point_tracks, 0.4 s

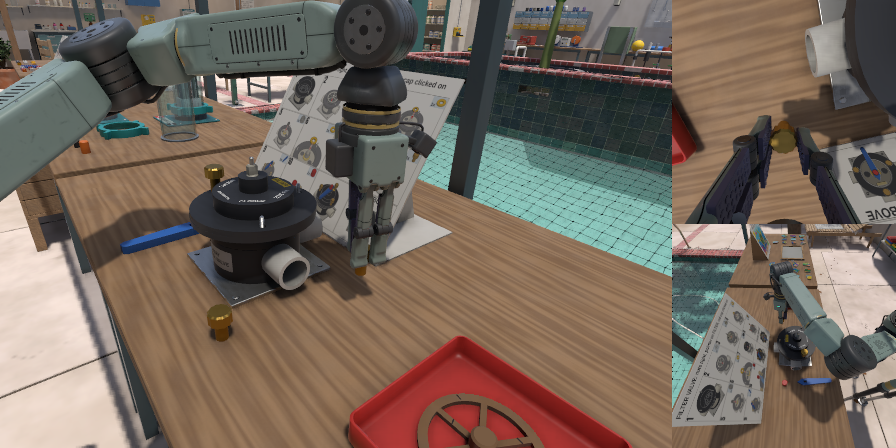R 33 26 507, -3 89 45, -39 -42 82, 25. Camera 331, 3 -89 -45
0: (367.4, 151.8, 0.453)
1: (369.1, 252.2, 0.488)
2: (353.3, 235.7, 0.525)

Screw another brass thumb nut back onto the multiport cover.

0: (347.6, 99.0, 0.460)
1: (356.9, 198.1, 0.507)
2: (328.5, 192.4, 0.520)
